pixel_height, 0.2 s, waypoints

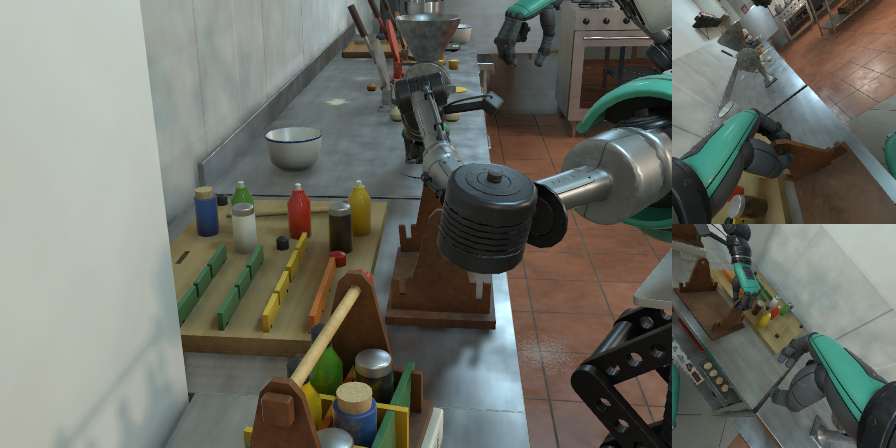R 345 238 1419, -7 100 -1, -97 -7 -24, 40, tips 15 19 124, 24 74 125, 6 75 125, -10 40 67, -21 39 60. L 158 399 1199, 6 99 14, -16 15 -98, 3, tips 15 -36 124, 24 -54 125, 6 -54 125, -10 -43 56, -22 -42 51. Base. Camera 549, -1 36 93, 100 3 0

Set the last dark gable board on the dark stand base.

R524058311500500500501t500500500i500500500m500500500r500500499l500500500 L441182146498500506497t502484494i498507497m499509495r500501500l501500500 B500500500
